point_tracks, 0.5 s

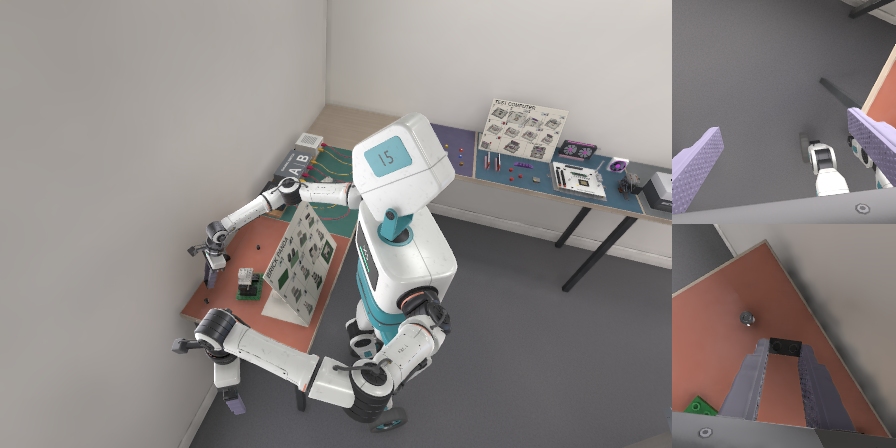R -498 226 1371, -31 76 56, -53 -63 57, 30. L -235 376 846, -4 69 73, -21 -71 67, 128. Base. Camera 2029, 4 -69 -73
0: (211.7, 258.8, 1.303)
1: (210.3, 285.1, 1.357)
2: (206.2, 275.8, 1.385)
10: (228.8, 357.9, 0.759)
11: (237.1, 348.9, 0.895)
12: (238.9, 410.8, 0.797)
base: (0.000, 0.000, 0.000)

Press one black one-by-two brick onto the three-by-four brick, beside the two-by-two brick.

0: (211.2, 244.4, 1.263)
1: (211.5, 270.5, 1.323)
2: (208.4, 267.6, 1.332)
10: (228.9, 357.9, 0.759)
11: (237.2, 348.9, 0.895)
12: (238.9, 410.8, 0.797)
